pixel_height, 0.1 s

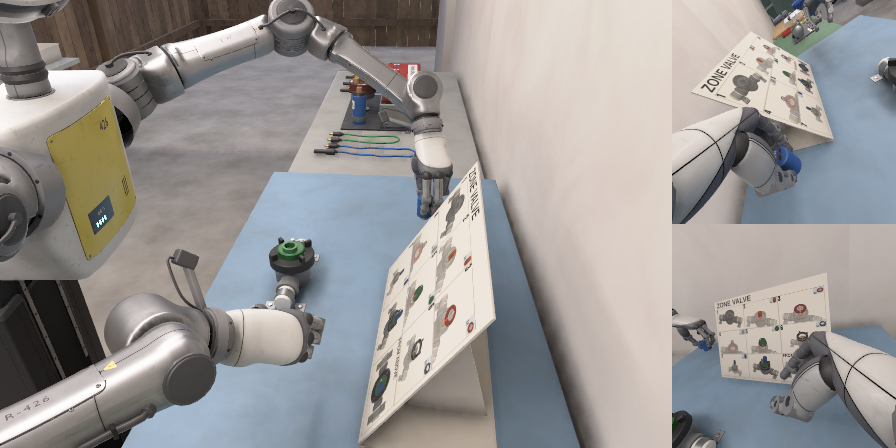R -67 486 528, 14 64 75, 98 0 -19, 16, tips 15 28 134, 17 74 135, 7 47 80, -11 44 71. L 176 512 912, 1 100 0, -16 0 99, 24, tips 15 -30 134, 26 -71 135, 7 -71 135, -11 -47 60. Base. Camera 637, -1 52 85, 100 2 0

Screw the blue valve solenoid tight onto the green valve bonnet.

R296323151500500500500t500501500i500499500m500500500r500500500 L395205131500515501485t501481495i499510497m500508497r500501500 B500500500
